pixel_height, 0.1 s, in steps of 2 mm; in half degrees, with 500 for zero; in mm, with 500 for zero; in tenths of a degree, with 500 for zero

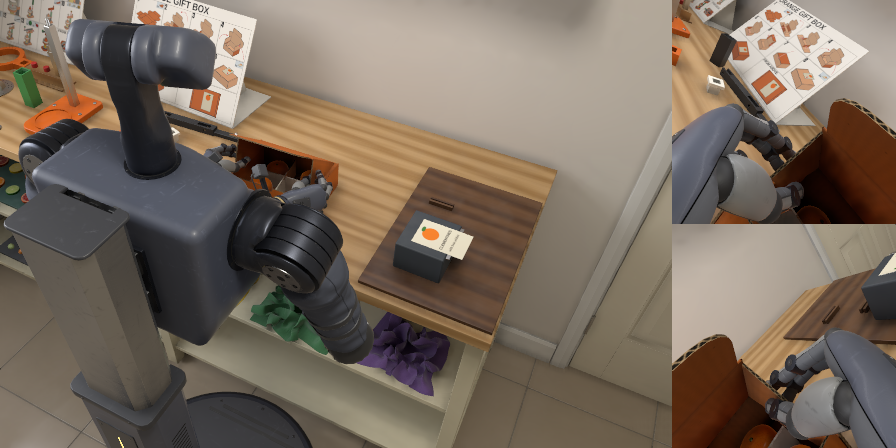R -29 908 1074, 10 30 95, 99 -9 -8, 0, tips 18 39 124, 27 54 127, 6 51 124, -10 43 56, -22 42 51. L -209 910 1155, 65 31 70, 71 9 -70, 17, tips 15 -31 124, 24 -63 125, 6 -63 125, -10 -41 64, -21 -39 59. Base. Camera 1815, 1 70 71, 100 -2 0

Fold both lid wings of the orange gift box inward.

R313179452499499500500t500520492i492480491m500498499r500500500l501499501 L238156453500500500503t500504500i500497500m500497500r500501501l500500500 B500500500
